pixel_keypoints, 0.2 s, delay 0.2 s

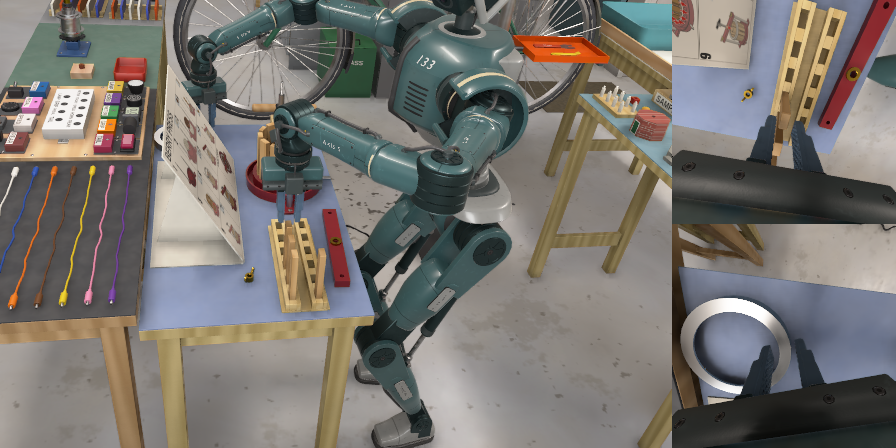R -358 -275 1722, -9 80 59, 86 -23 45, 28. L -92 -18 1233, -10 80 59, 98 -3 20, 21. Base. Camera 872, 9 -80 -59

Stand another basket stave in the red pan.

R368288500 L456426515463503514442503514 B500500500
